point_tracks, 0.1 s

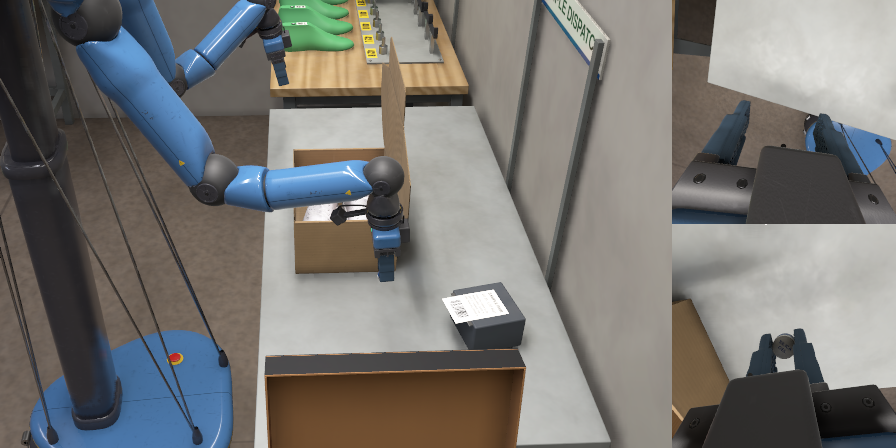R 98 91 1547, 6 78 62, 5 61 -79, 23. L -147 -411 2130, 18 70 69, 14 68 -72, 72. Base. Camera 1137, 1 -81 -59
0: (383.6, 221.3, 1.473)
1: (383.8, 262.1, 1.564)
2: (386.0, 276.3, 1.530)
10: (270.3, 33.2, 2.047)
11: (282.3, 80.8, 2.097)
12: (279.1, 62.6, 2.163)
base: (0.000, 0.000, 0.000)

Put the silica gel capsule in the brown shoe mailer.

0: (370.6, 204.8, 1.493)
1: (371.5, 246.7, 1.582)
2: (373.1, 259.0, 1.552)
10: (270.2, 33.2, 2.045)
11: (282.2, 80.7, 2.096)
12: (279.0, 62.5, 2.162)
